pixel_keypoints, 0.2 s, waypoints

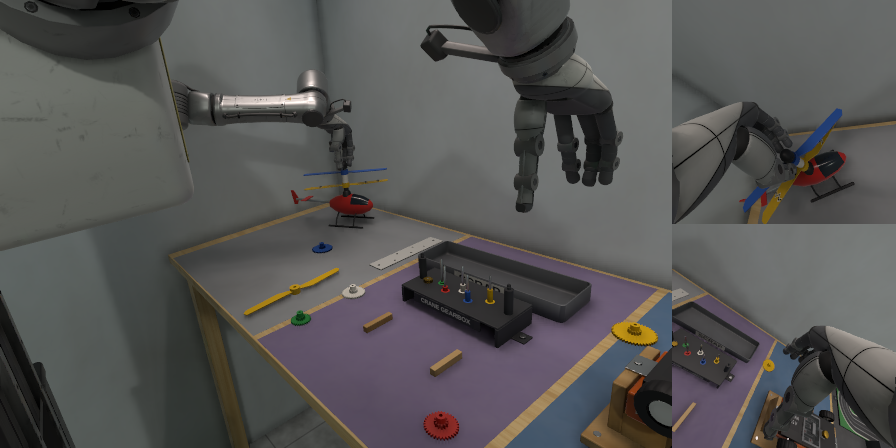R 242 -43 478, 12 93 34, 83 -28 49, 104, tips 9 -10 133, 25 112 135, 7 113 135, -11 113 131. L 21 -170 1181, 10 94 34, -39 35 -85, 25, tips 15 -30 134, 25 -71 135, 6 -72 135, -11 -43 71. Base. Camera 424, -12 -93 -34

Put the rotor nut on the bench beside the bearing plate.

R719274500 L501342500499411503513404497t500500500i500500500m500499500 B500500500
